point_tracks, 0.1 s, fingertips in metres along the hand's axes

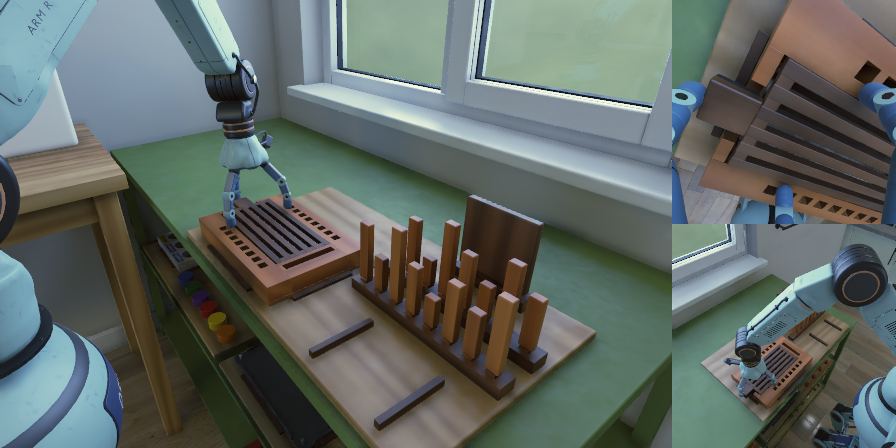R -176 -37 918, 7 91 41, 59 29 -75, 131, tips 0 -75 147, 63 37 147, -63 36 147. Base. Camera 466, -2 -88 -47
0: (241.5, 149.1, 0.869)
1: (235.7, 196.4, 0.975)
2: (267.9, 215.5, 0.861)
3 thumb: (0.000, -0.075, 0.147)
4 index: (0.063, 0.037, 0.147)
5 middle: (-0.063, 0.036, 0.147)
base: (0.000, 0.000, 0.000)

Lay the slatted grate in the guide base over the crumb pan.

0: (240.5, 149.2, 0.871)
1: (236.3, 198.1, 0.974)
2: (267.4, 214.3, 0.861)
3 thumb: (0.000, -0.069, 0.149)
4 index: (0.062, 0.037, 0.147)
5 middle: (-0.063, 0.037, 0.147)
